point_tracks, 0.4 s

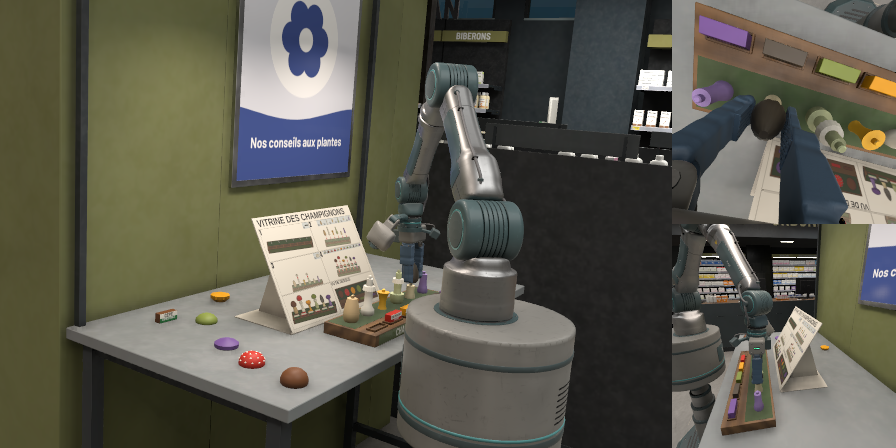R 204 152 1992, -2 99 13, -56 10 -82, 37. Base. Camera 569, 7 -98 -17
0: (408.6, 234.7, 1.976)
1: (412.0, 275.3, 2.015)
2: (402.5, 278.5, 1.969)
base: (0.000, 0.000, 0.000)

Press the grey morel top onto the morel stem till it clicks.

0: (408.1, 238.6, 1.978)
1: (410.7, 279.3, 2.013)
2: (402.8, 282.1, 1.975)
